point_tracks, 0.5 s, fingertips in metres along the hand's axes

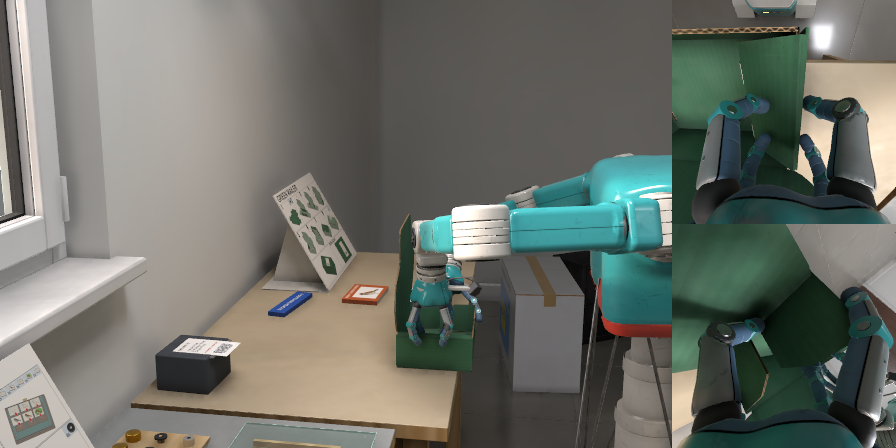R 253 216 1925, -14 84 -53, -17 -55 -82, 63, tips 0 -37 123, 76 0 119, 0 40 123, -93 0 111. L 197 230 1719, 4 96 28, 55 22 -81, 53, tips 0 34 123, 30 0 123, 0 -32 123, -34 0 123. Base. Camera 1410, -1 -98 -21
0: (447.8, 271.4, 1.989)
1: (445.4, 324.4, 1.959)
2: (443.2, 308.2, 1.892)
3 thumb: (0.000, -0.037, 0.123)
4 index: (0.076, 0.000, 0.119)
5 middle: (0.000, 0.040, 0.123)
6 ring: (-0.093, 0.000, 0.111)
10: (430.3, 279.7, 1.685)
11: (442.2, 340.1, 1.689)
12: (419.4, 328.6, 1.748)
13 thumb: (0.000, 0.034, 0.123)
14 index: (0.030, 0.000, 0.123)
15 middle: (0.000, -0.032, 0.123)
16 ring: (-0.034, 0.000, 0.123)
base: (0.000, 0.000, 0.000)

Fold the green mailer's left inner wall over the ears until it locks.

0: (447.7, 272.6, 1.989)
1: (445.5, 326.1, 1.961)
2: (442.8, 309.0, 1.890)
3 thumb: (0.000, -0.041, 0.124)
4 index: (0.070, 0.000, 0.122)
6 ring: (-0.089, 0.000, 0.114)
10: (430.5, 279.5, 1.684)
11: (433.9, 335.6, 1.710)
12: (427.7, 332.5, 1.726)
13 thumb: (0.000, 0.009, 0.113)
14 index: (-0.002, 0.000, 0.108)
15 middle: (0.000, 0.002, 0.108)
16 ring: (0.000, 0.000, 0.108)
